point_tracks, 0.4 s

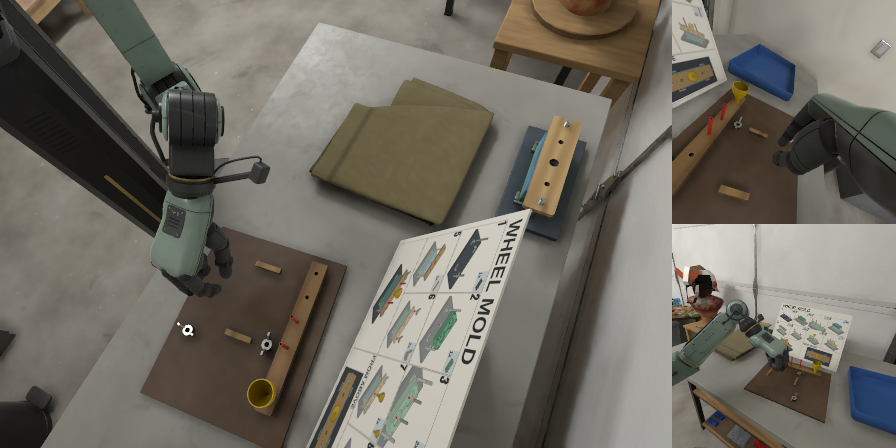R -191 89 664, 16 55 82, -46 78 -43, 3, tips 19 40 149, 21 71 150, 8 53 89, -13 48 80. Base. Camera 714, -10 -40 -91
0: (182.8, 240.3, 0.565)
1: (221.4, 272.3, 0.668)
2: (213.3, 283.8, 0.659)
3: (0.019, 0.040, 0.149)
4: (0.021, 0.071, 0.150)
5: (0.008, 0.053, 0.089)
6: (-0.013, 0.048, 0.080)
base: (0.000, 0.000, 0.000)

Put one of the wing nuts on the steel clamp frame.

0: (128.5, 276.3, 0.568)
1: (178.7, 303.8, 0.668)
2: (167.9, 314.5, 0.661)
4: (0.021, 0.072, 0.150)
5: (0.008, 0.053, 0.090)
